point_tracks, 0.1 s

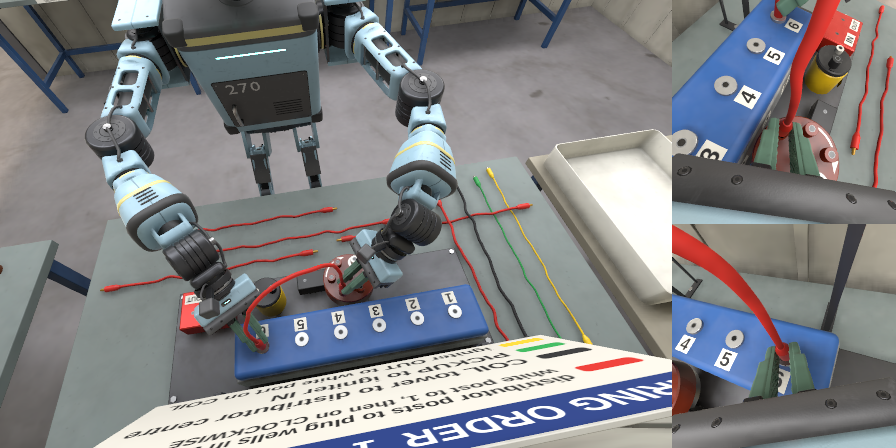R -154 227 612, 48 83 28, -78 55 -30, 14. L 21 130 675, -60 64 49, -41 -76 51, 14. Base. Camera 765, -4 -54 -84
0: (219.9, 292.2, 0.579)
1: (263.2, 333.8, 0.617)
2: (248.5, 345.2, 0.607)
10: (382.1, 250.3, 0.616)
11: (341.5, 277.0, 0.683)
12: (348.1, 290.4, 0.666)
base: (0.000, 0.000, 0.000)

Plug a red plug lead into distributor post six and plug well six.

0: (219.4, 292.0, 0.579)
1: (264.7, 332.2, 0.618)
2: (245.5, 346.9, 0.605)
10: (382.1, 250.0, 0.616)
11: (340.6, 274.8, 0.685)
12: (349.2, 292.2, 0.663)
